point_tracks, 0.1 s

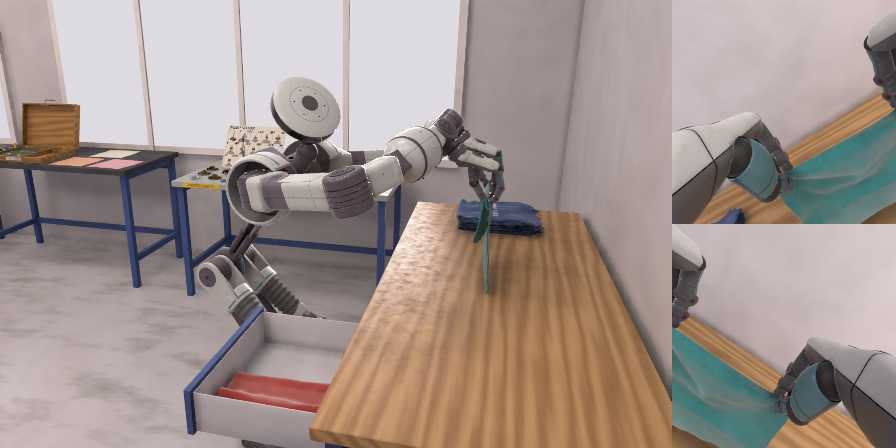R 480 -80 1748, 21 95 24, 94 -13 -31, 0, tips 22 45 153, 31 63 155, 7 62 154. L 542 -150 1956, 21 95 25, -94 13 31, 0, tips 21 -44 153, 29 -65 154, 7 -61 153. Base. Camera 1587, 0 -95 -31
0: (482.6, 160.3, 1.718)
1: (484.7, 198.0, 1.751)
2: (491.3, 197.1, 1.744)
3: (0.022, 0.045, 0.153)
4: (0.031, 0.063, 0.155)
5: (0.007, 0.062, 0.154)
10: (484.1, 146.9, 1.927)
11: (486.2, 180.8, 1.959)
12: (492.0, 179.9, 1.953)
13: (0.021, -0.044, 0.153)
14: (0.029, -0.065, 0.154)
15: (0.007, -0.061, 0.153)
base: (0.000, 0.000, 0.000)

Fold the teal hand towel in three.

0: (478.6, 154.9, 1.717)
1: (481.2, 192.7, 1.748)
2: (487.7, 191.8, 1.742)
3: (0.026, 0.081, 0.137)
4: (0.028, 0.039, 0.143)
5: (0.007, 0.052, 0.148)
10: (480.4, 142.4, 1.925)
11: (482.9, 176.3, 1.957)
12: (488.7, 175.4, 1.951)
13: (0.026, -0.080, 0.138)
14: (0.029, -0.041, 0.143)
15: (0.007, -0.053, 0.149)
